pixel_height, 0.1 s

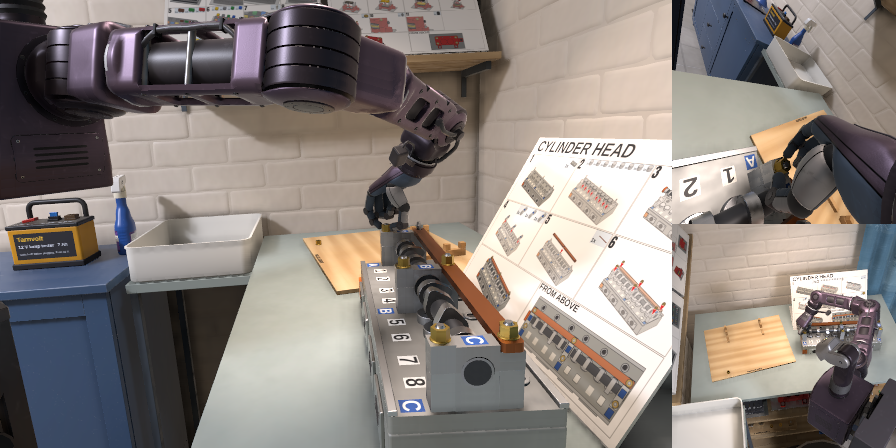R 76 166 710, 0 100 0, -64 0 77, 11, tips 14 23 90, 14 56 92, 6 36 62, -8 34 55, -18 33 50. Base. Camera 294, -1 21 98, 100 5 0

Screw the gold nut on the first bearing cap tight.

R386230128500482500499t500501500i500500499m500500500r500500499l501500500 B500500500
